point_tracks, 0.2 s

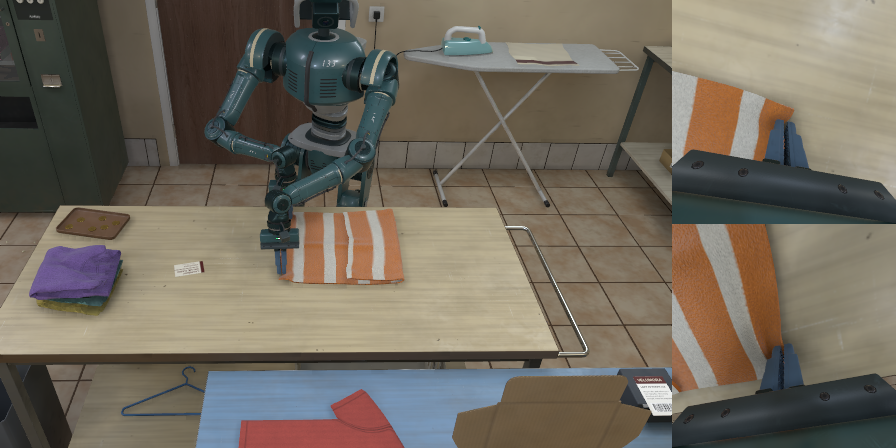R -159 -31 2012, 2 87 49, -100 1 3, 4. L -160 134 1782, 2 95 33, -100 3 -3, 4. Base. Camera 2050, 3 -80 -59
0: (285.1, 181.3, 1.953)
1: (291.0, 213.8, 2.011)
2: (283.9, 213.9, 2.012)
10: (278.5, 230.1, 1.743)
11: (276.6, 268.5, 1.781)
12: (284.6, 268.3, 1.782)
base: (0.000, 0.000, 0.000)

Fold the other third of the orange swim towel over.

0: (284.9, 181.1, 1.951)
1: (290.4, 213.5, 2.011)
2: (283.9, 213.5, 2.012)
10: (278.6, 229.8, 1.742)
11: (277.2, 268.1, 1.782)
12: (284.4, 267.8, 1.782)
